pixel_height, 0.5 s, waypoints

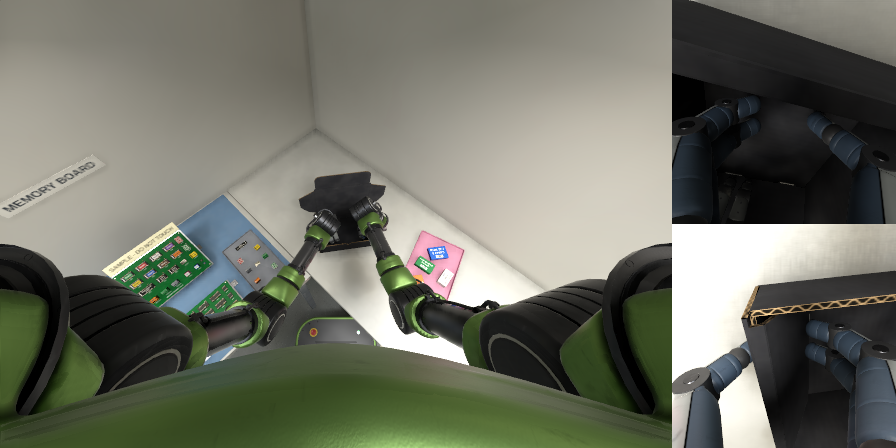R 144 910 419, -9 100 4, -98 -8 -15, 36, tips 0 -26 145, 12 28 146, -12 26 146. L -17 917 426, 18 98 3, -32 3 95, 42, tips 0 30 145, 12 -29 146, -12 -29 147. Base. Head 0 63. Camera 938, 0 89 45, 100 0 0

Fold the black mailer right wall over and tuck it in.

R370233020501501494476t500510498i500491498m500491499 L331233011500499500506t500504502i500496502m500500500 B500500500 E501500
